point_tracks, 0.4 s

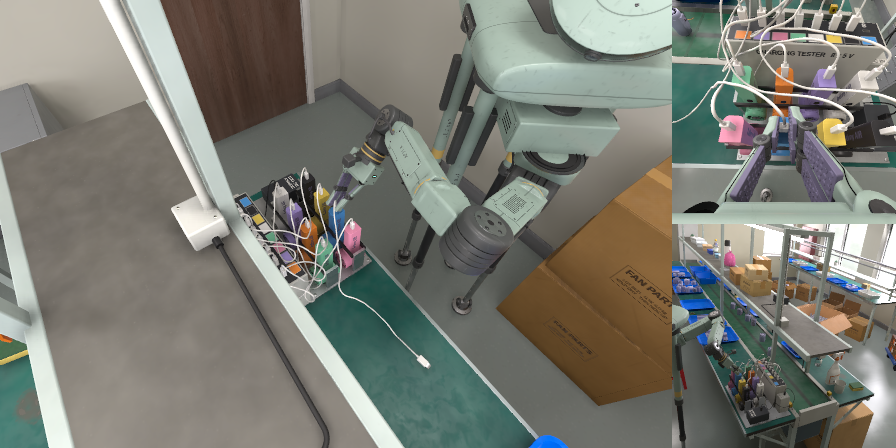R 4 -56 928, -54 74 40, -60 -67 43, 11. Base. Camera 928, 0 -57 -82
0: (362.4, 165.3, 0.880)
1: (340.2, 205.6, 0.921)
2: (333.2, 198.1, 0.935)
base: (0.000, 0.000, 0.000)

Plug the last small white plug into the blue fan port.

0: (362.1, 166.1, 0.881)
1: (341.1, 207.5, 0.920)
2: (331.8, 197.6, 0.938)
